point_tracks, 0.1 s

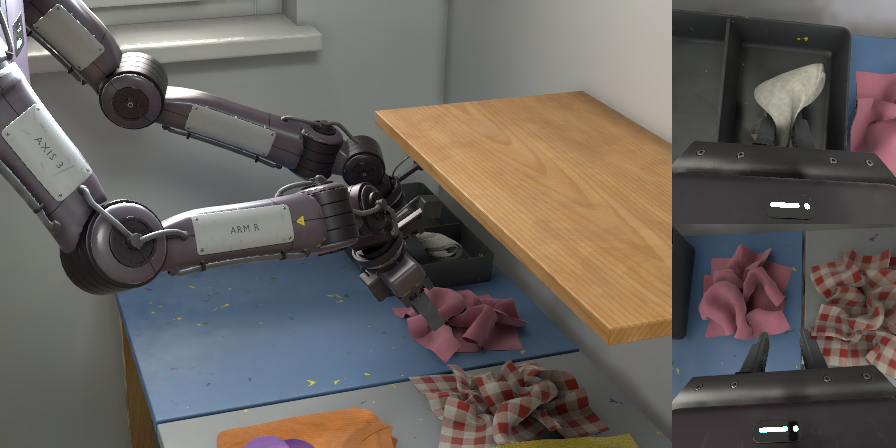R 126 122 1552, 49 66 57, 40 41 -82, 38. L 138 55 1832, 47 72 51, 31 40 -86, 17. Base. Camera 845, 1 -91 -42
0: (385.0, 255.5, 1.483)
1: (415.9, 301.2, 1.575)
2: (435.6, 321.0, 1.528)
10: (386.4, 203.2, 1.772)
11: (423.5, 261.7, 1.816)
12: (415.1, 252.1, 1.848)
base: (0.000, 0.000, 0.000)

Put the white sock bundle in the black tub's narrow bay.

0: (384.7, 255.5, 1.483)
1: (415.7, 301.1, 1.575)
2: (435.3, 321.0, 1.527)
10: (385.5, 204.0, 1.772)
11: (427.2, 267.9, 1.799)
12: (409.7, 247.8, 1.866)
